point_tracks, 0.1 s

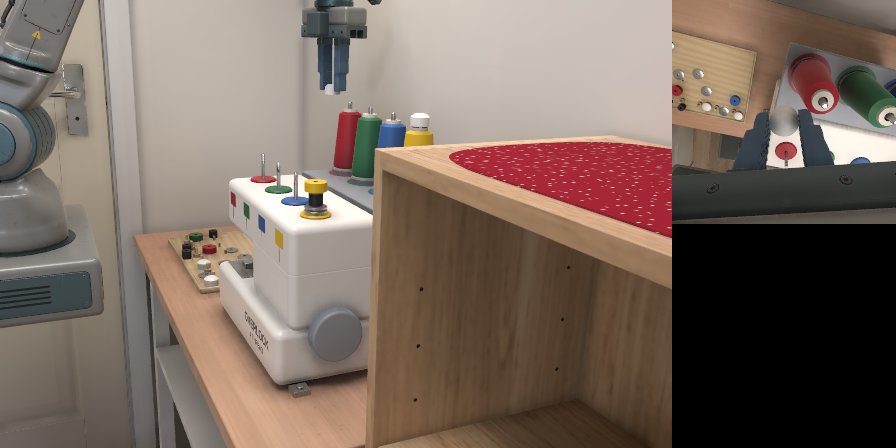R -5 -234 1141, -1 96 27, 67 21 -71, 25. Camera 1160, 2 -96 -27
0: (332.8, 6.9, 1.109)
1: (323.0, 81.5, 1.157)
2: (340.9, 83.3, 1.125)

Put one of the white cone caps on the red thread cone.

0: (350.3, 0.2, 1.082)
1: (344.8, 77.2, 1.123)
2: (352.9, 78.0, 1.108)
